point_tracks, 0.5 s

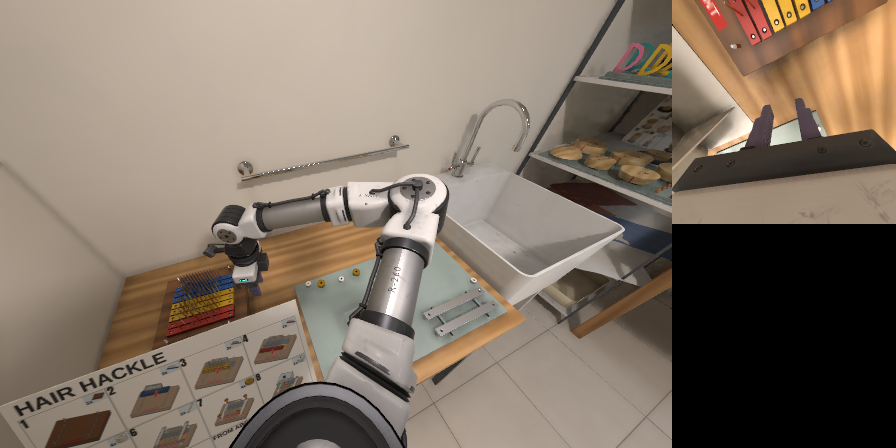R -215 168 614, -1 75 66, -14 -66 74, 32. Base. Camera 1418, 0 -75 -66
0: (245.3, 255.9, 0.535)
1: (255.5, 292.8, 0.595)
2: (257.8, 276.6, 0.633)
base: (0.000, 0.000, 0.000)

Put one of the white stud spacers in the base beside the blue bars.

0: (304.7, 239.7, 0.579)
1: (307.2, 275.6, 0.639)
2: (309.5, 261.3, 0.678)
